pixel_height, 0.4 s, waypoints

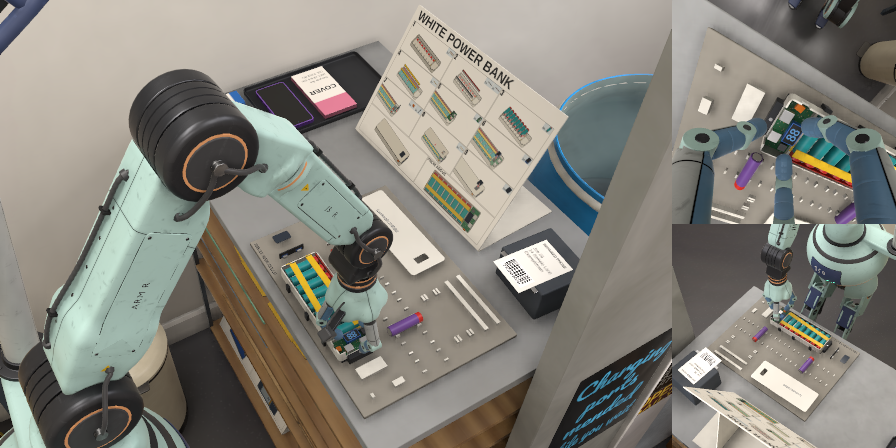R 31 1005 659, 0 100 1, -50 0 87, 40, tips 0 -28 146, 24 14 146, -24 14 146. Base. Camera 1062, 0 74 67, 100 0 0

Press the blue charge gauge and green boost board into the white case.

R354334050501499497501t500500500i500500500m499500500 B500500500
